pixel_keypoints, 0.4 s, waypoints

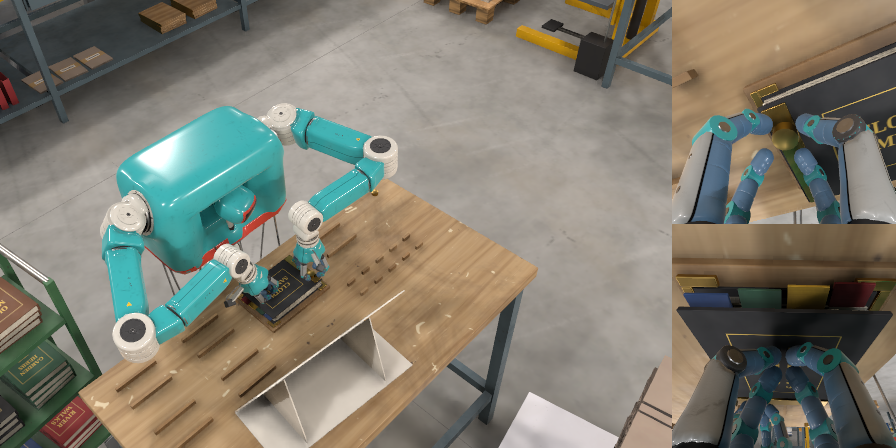R -186 185 1861, 34 44 83, -7 -87 49, 11, tips 0 -13 123, 12 0 123, 0 11 123, -12 0 123. L -69 132 1898, 4 70 71, -38 67 -63, 31, tips 0 22 123, 22 0 123, 0 -22 123, -22 0 124. Base. Camera 1494, -4 -71 -71

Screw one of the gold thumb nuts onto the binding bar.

R412576502432611500431591503t500495503i507500503m500500501r500500500 L472526500480580499469559501t500500500i500500500m500500500r500500499 B500500500
